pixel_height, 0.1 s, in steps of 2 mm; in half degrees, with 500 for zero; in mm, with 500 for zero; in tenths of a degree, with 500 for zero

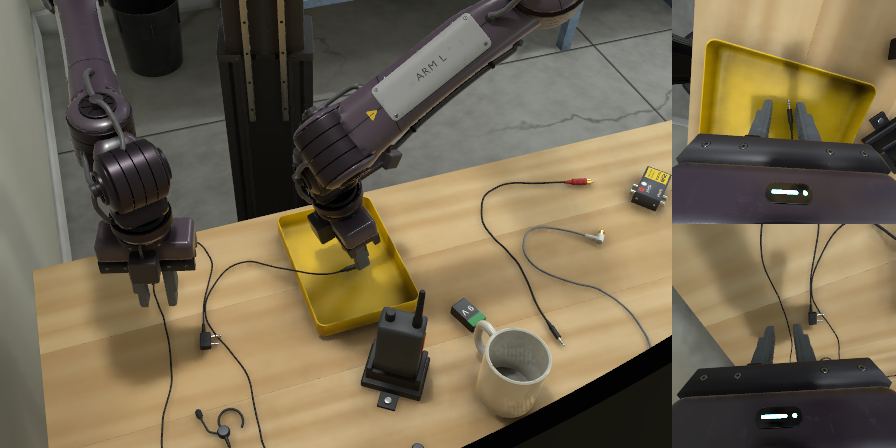R -215 779 567, -2 100 -3, 100 2 8, 24. L 40 835 689, 20 97 12, 49 1 -87, 30. Base. Camera 1668, 1 75 66, 100 -2 0

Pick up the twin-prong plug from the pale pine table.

R177302436500497495500 L355233436500500500503 B500500500
